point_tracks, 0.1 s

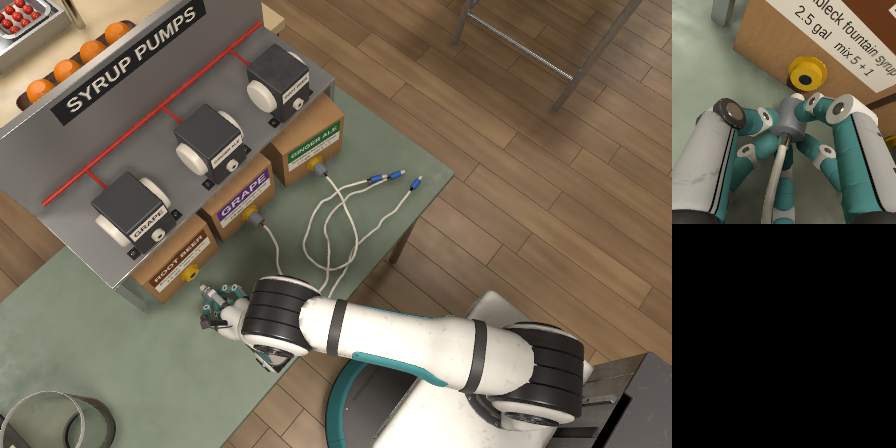R -295 187 1278, -66 -34 67, 74 -45 50, 22, tips 0 -22 146, 28 -9 147, 10 18 146, -9 11 142, -14 -2 143. Base. Camera 1321, 4 -38 -93
0: (241.4, 322.0, 1.198)
1: (207.9, 303.5, 1.267)
2: (222.3, 294.7, 1.288)
3: (0.000, -0.022, 0.146)
4: (0.028, -0.009, 0.147)
5: (0.010, 0.018, 0.146)
6: (-0.009, 0.011, 0.142)
7: (-0.014, -0.002, 0.143)
base: (0.000, 0.000, 0.000)

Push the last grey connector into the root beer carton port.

0: (240.6, 321.0, 1.200)
1: (209.8, 301.1, 1.273)
2: (219.0, 295.5, 1.286)
3: (-0.001, -0.017, 0.144)
4: (0.023, -0.007, 0.145)
5: (0.010, 0.009, 0.143)
6: (-0.010, 0.011, 0.143)
7: (-0.013, -0.001, 0.142)
